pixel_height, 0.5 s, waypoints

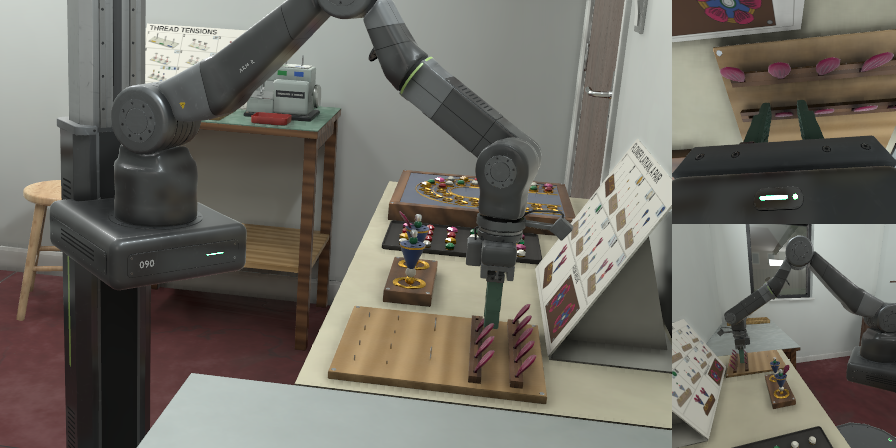R 258 500 1332, 0 100 0, -15 0 -99, 33. Base. Camera 538, 2 27 96, 100 -6 0

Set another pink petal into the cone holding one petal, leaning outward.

R491302056500502500485 B500500500
